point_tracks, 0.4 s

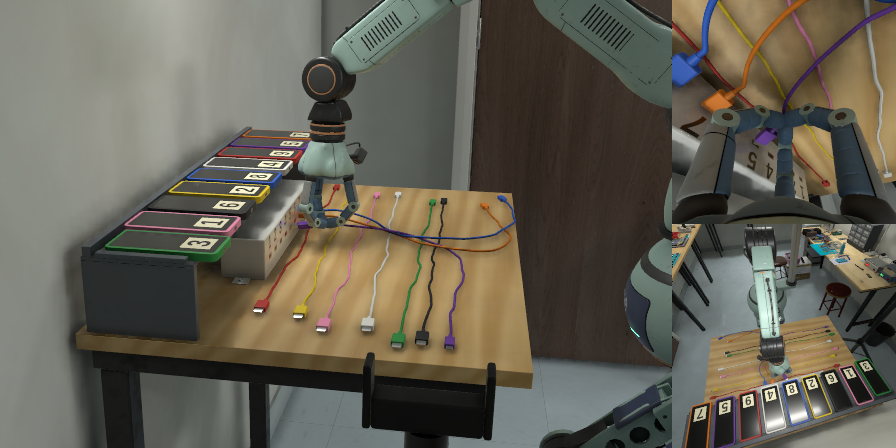R -20 5 1429, -4 97 23, 34 23 -91, 0, tips 0 -7 133, 8 4 133, -5 5 133. Base. Camera 474, 1 -95 -31
0: (325.6, 156.5, 1.401)
1: (321.4, 224.7, 1.438)
2: (325.2, 227.4, 1.419)
3: (0.000, -0.007, 0.133)
4: (0.008, 0.004, 0.133)
5: (-0.005, 0.005, 0.133)
base: (0.000, 0.000, 0.000)

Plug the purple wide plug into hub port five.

0: (323.2, 156.8, 1.401)
1: (317.4, 224.2, 1.442)
2: (323.0, 228.5, 1.414)
3: (0.000, 0.009, 0.120)
4: (-0.013, -0.007, 0.112)
5: (0.015, -0.008, 0.112)
